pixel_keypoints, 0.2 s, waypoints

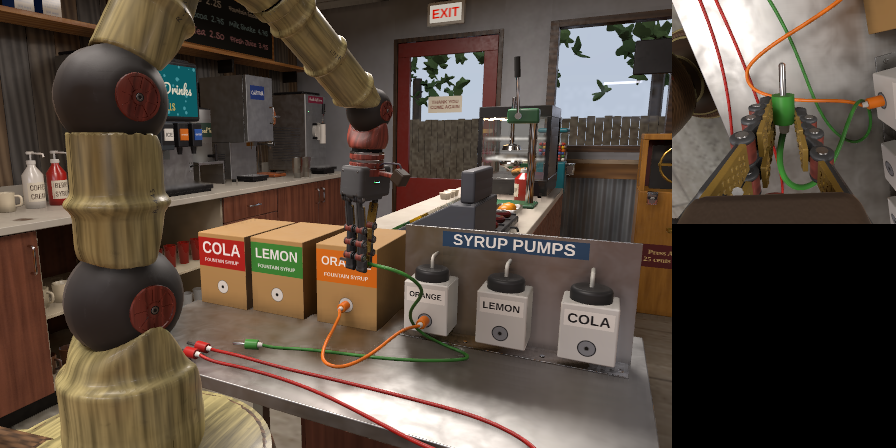R 50 67 959, -4 98 21, 66 -13 74, 19. Base. Camera 1264, -1 -98 -18

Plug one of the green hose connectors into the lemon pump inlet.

R558463471551559480558556465 B500500500
